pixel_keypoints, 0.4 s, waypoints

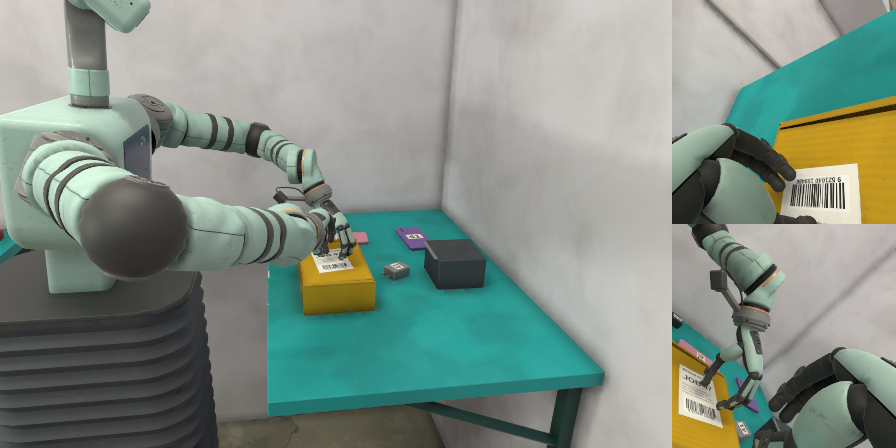R -23 37 901, 19 58 79, 28 -81 52, 18, tips 13 24 105, 18 54 105, 4 54 105. L -4 62 1080, 0 93 36, -80 -22 56, 32, tips 12 -17 104, 18 -62 105, 4 -62 105. Base. Camera 541, 0 -93 -36

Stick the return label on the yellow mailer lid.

R471470500482545497491513503t499493500i500508501m500507500 L495437498484511501507521494t500508500i500492500m500492500 B500500500
